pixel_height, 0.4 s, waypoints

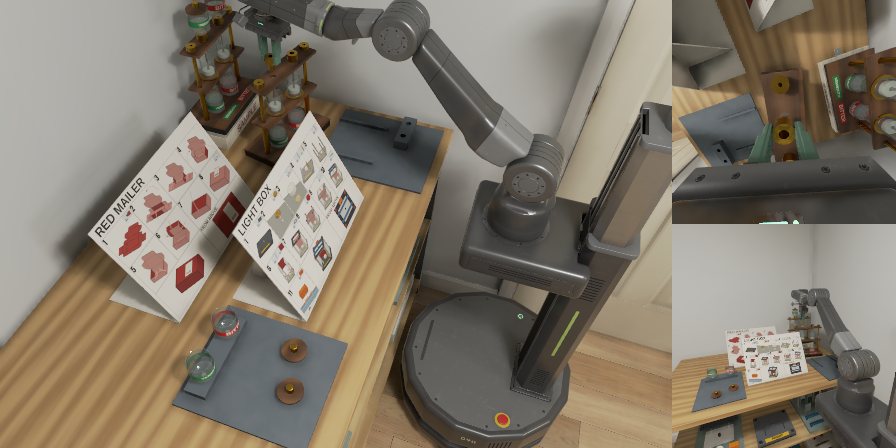R -172 849 1296, 0 100 0, -83 0 56, 28. Base. Camera 1165, 0 76 65, 100 0 0

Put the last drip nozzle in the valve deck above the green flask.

R270057314500500500472 B500500500
